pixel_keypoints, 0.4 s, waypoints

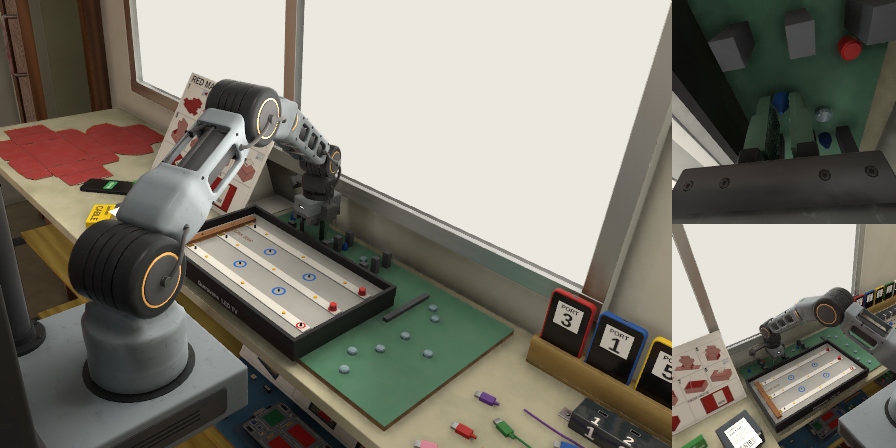R -46 26 1366, -7 88 47, 72 -28 63, 14. Base. Camera 698, 6 -88 -47

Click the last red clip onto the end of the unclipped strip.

R487452496476528492491519499 B500500500
